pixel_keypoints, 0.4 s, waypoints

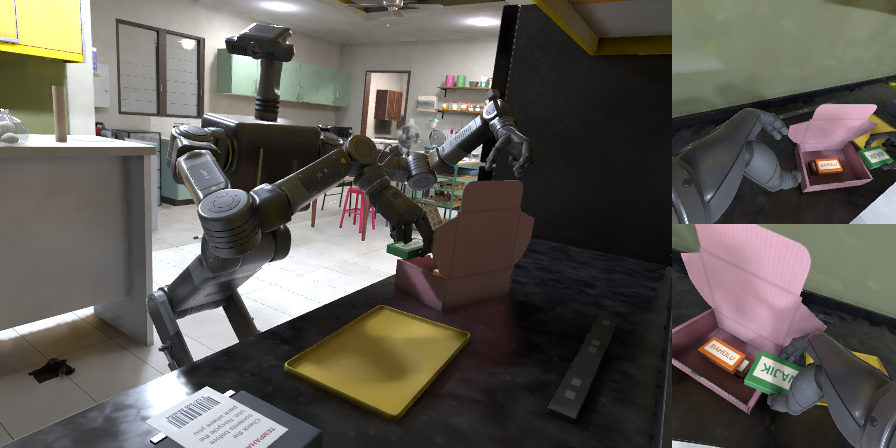R 161 45 964, 19 87 45, 67 22 -71, 54, tips 14 11 124, 23 80 125, 6 80 125, -10 43 56, -22 42 51. L 427 -143 1151, -54 79 -30, -70 -22 68, 60, tips 15 -9 124, 24 -84 126, 6 -84 125, -10 -40 66, -21 -39 60. Base. Camera 371, 8 -97 -23

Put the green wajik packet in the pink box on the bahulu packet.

R606456575603522564623531573t501512499i499494499m500494499r500500501l501500500 L685364500t500500500i500500500m500500500r500500500l500500500 B500500500
